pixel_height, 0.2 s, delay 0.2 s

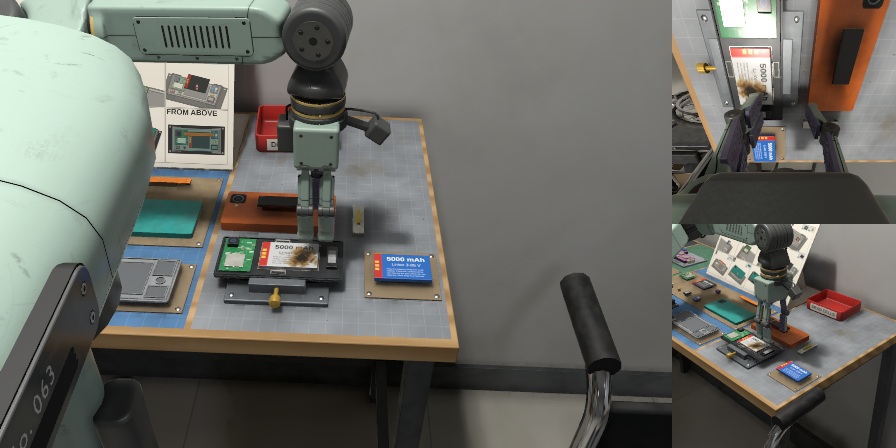R -12 490 657, 0 100 1, 3 -1 100, 56. Base. Camera 559, 2 61 79, 100 -3 0

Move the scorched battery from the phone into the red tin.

R289230068499500500500 B500500500
